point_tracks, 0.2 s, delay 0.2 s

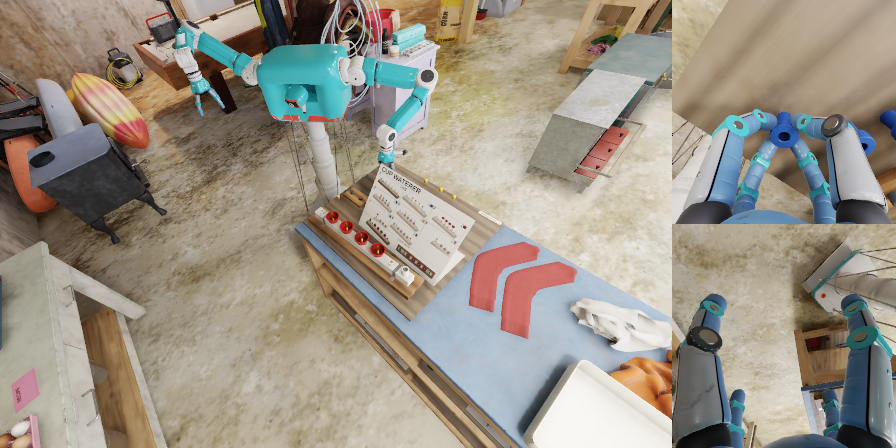R -603 -567 1341, 15 62 77, 94 15 -30, 126, tips 0 -73 123, 72 0 123, 0 72 123, -72 0 123. L 257 -274 1430, 13 62 77, 65 53 -54, 24, tips 0 19 124, 18 0 124, 0 -18 123, -18 0 124. Base. Camera 1849, -14 -61 -78
0: (195.8, 79.2, 1.249)
1: (196.9, 104.4, 1.363)
2: (221.6, 105.0, 1.319)
3: (0.000, -0.073, 0.123)
4: (0.072, 0.000, 0.123)
5: (0.000, 0.072, 0.123)
6: (-0.072, 0.000, 0.123)
10: (385.3, 150.1, 1.338)
11: (388.5, 171.3, 1.418)
12: (382.1, 167.6, 1.442)
13: (0.000, 0.019, 0.124)
14: (0.018, 0.000, 0.124)
15: (0.000, -0.018, 0.123)
16: (-0.018, 0.000, 0.124)
base: (0.000, 0.000, 0.000)

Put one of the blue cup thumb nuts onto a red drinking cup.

0: (195.9, 79.1, 1.249)
1: (197.0, 104.3, 1.363)
2: (221.6, 105.0, 1.319)
10: (385.4, 150.2, 1.338)
11: (387.2, 170.6, 1.424)
12: (383.4, 168.4, 1.438)
13: (0.000, 0.012, 0.121)
14: (0.011, 0.000, 0.120)
15: (0.000, -0.010, 0.120)
16: (-0.011, 0.000, 0.120)
